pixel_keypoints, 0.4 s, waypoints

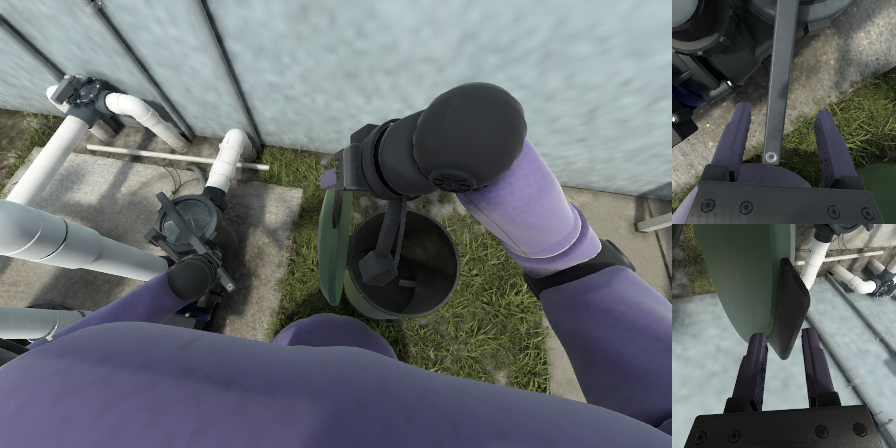R 6 -53 326, -43 0 90, -90 2 -43, 26. L -290 88 577, -32 -1 95, 73 -64 24, 48. Camera 901, 0 -36 -93

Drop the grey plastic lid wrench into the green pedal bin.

R567403501 L368564665385540631364564637
